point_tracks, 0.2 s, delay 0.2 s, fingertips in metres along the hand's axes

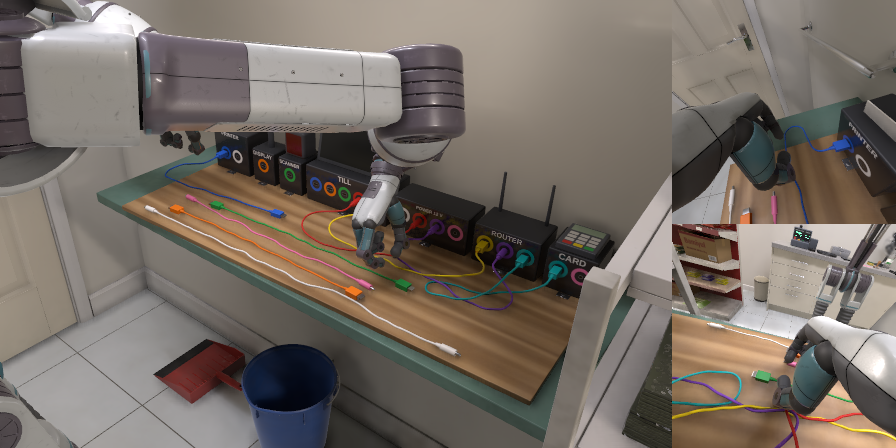R 101 75 1201, 23 94 27, -72 35 -60, 13, tips 24 35 133, 26 82 135, 9 55 93. L -375 -184 1536, 14 70 70, 84 28 -45, 13, tips 24 -35 133, 26 -82 135, 9 -54 93. Base. Camera 730, 0 -86 -51
0: (373.4, 203.3, 1.169)
1: (392.3, 257.9, 1.211)
2: (381.0, 264.4, 1.191)
3 thumb: (0.024, 0.035, 0.133)
4 index: (0.026, 0.082, 0.135)
5 middle: (0.009, 0.055, 0.093)
10: (169.6, 109.8, 1.453)
11: (190.1, 151.2, 1.529)
12: (180.4, 148.2, 1.544)
13 thumb: (0.024, -0.035, 0.133)
14 index: (0.026, -0.082, 0.135)
15 middle: (0.009, -0.054, 0.093)
base: (0.000, 0.000, 0.000)

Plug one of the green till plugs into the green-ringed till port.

0: (384.6, 228.5, 1.176)
1: (403.0, 281.9, 1.218)
2: (392.0, 288.8, 1.198)
3 thumb: (0.024, 0.034, 0.133)
4 index: (0.025, 0.083, 0.135)
10: (169.7, 109.9, 1.452)
11: (190.2, 151.3, 1.528)
12: (180.5, 148.3, 1.544)
13 thumb: (0.024, -0.034, 0.133)
14 index: (0.026, -0.082, 0.136)
